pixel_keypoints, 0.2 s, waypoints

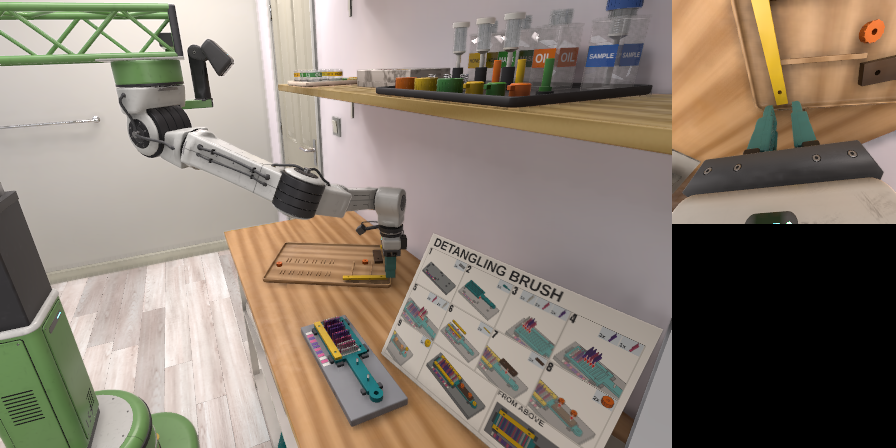R 164 142 1156, 4 92 38, 4 -38 92, 24. Base. Camera 620, -4 -92 -38

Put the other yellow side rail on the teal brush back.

R553519504 B500500500
